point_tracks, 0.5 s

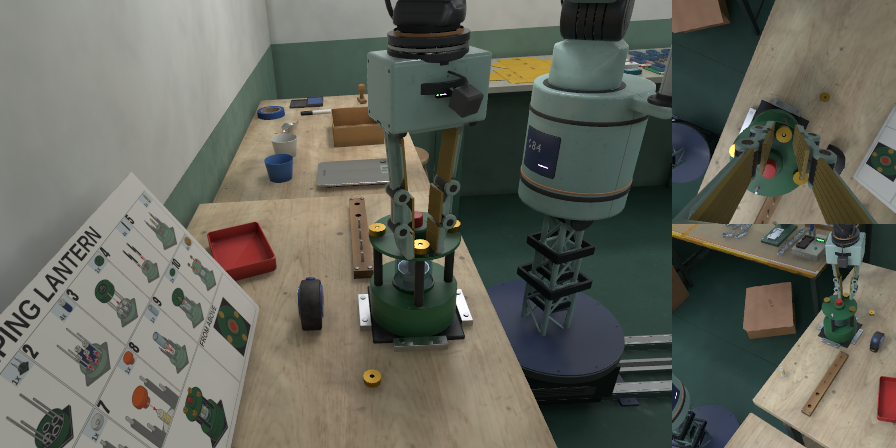R 116 16 655, 6 87 49, -95 19 -23, 31. Base. Camera 525, -6 -87 -49
0: (422.8, 151.6, 0.596)
1: (436.8, 230.9, 0.661)
2: (402.4, 238.2, 0.649)
base: (0.000, 0.000, 0.000)

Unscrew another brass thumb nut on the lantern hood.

0: (422.9, 151.8, 0.596)
1: (437.9, 238.8, 0.643)
2: (402.5, 230.5, 0.667)
